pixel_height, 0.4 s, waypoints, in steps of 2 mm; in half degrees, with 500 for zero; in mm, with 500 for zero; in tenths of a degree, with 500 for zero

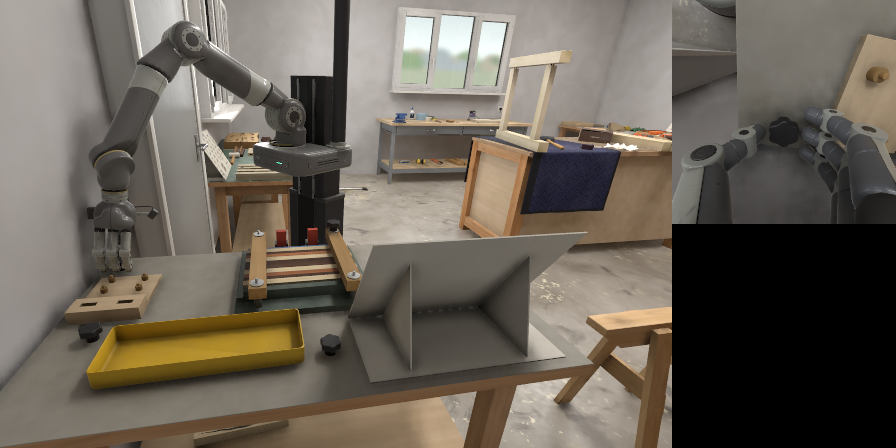R -605 480 880, -11 99 -6, 30 -3 -95, 48, tips 0 -37 176, 30 34 178, 0 35 178, -30 34 178. Base. Camera 1353, 1 37 93, 100 -3 0

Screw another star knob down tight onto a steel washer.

R118258437500500500490t500505500i500495500m500495500r500495500
